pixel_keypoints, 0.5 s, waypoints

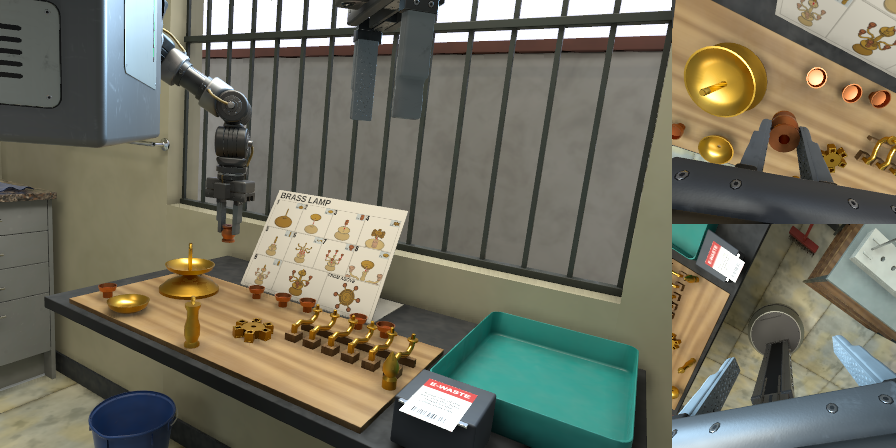R 39 -102 416, -8 98 18, 23 20 -95, 110. L -262 11 1173, -8 98 18, 93 14 -35, 30. Camera 437, 8 -98 -18

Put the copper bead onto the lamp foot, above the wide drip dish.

R559119499 L358422539359493543353491534
